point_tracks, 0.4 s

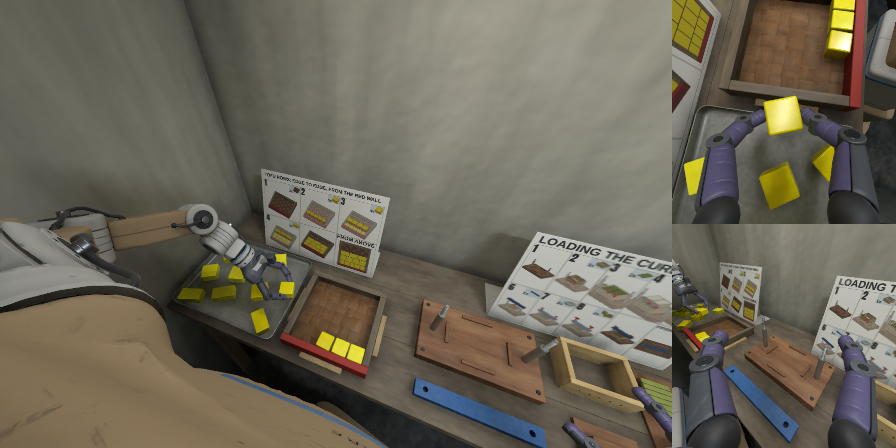R 419 290 375, -30 -57 76, 95 -21 22, 126, tips 0 -74 146, 0 74 147. L -148 187 717, 58 65 49, -18 69 -70, 36, tips 0 26 146, 0 -27 146. Base. Head 33 45. Camera 730, 0 -71 -71
0: (731.5, 535.2, 0.283)
1: (575.2, 432.9, 0.358)
2: (643.1, 396.4, 0.391)
3: (0.000, -0.074, 0.146)
4: (0.000, 0.074, 0.147)
10: (253.6, 263.9, 0.658)
11: (281.1, 295.8, 0.697)
12: (287.4, 279.0, 0.736)
13: (0.000, 0.026, 0.146)
14: (0.000, -0.027, 0.146)
base: (0.000, 0.000, 0.000)
head: (0.576, 0.784)

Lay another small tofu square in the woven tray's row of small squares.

0: (731.6, 535.5, 0.283)
1: (575.3, 433.1, 0.358)
2: (643.1, 396.5, 0.391)
10: (272.4, 273.7, 0.645)
11: (294.6, 309.7, 0.675)
12: (302.9, 297.6, 0.701)
13: (0.000, 0.018, 0.143)
14: (0.000, -0.014, 0.143)
